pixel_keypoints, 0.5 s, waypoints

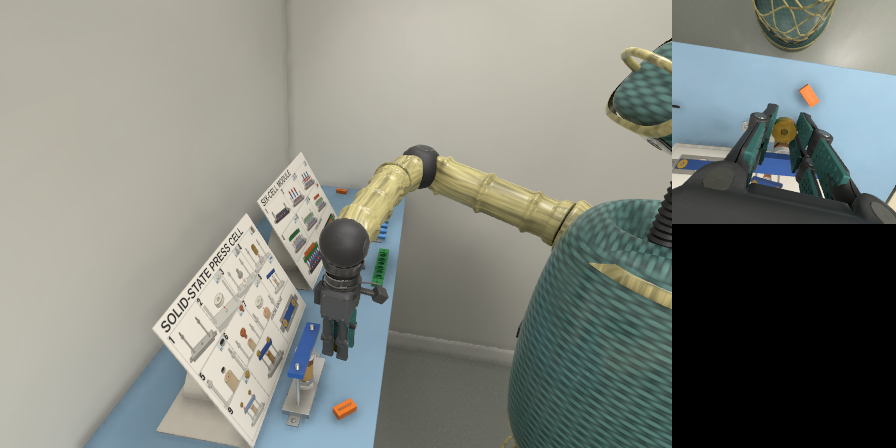R 5 237 840, -4 88 46, -35 42 -84, 27. Base. Camera 737, 3 -88 -47

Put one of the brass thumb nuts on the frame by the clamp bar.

R469602429465668432472691436 B500500500
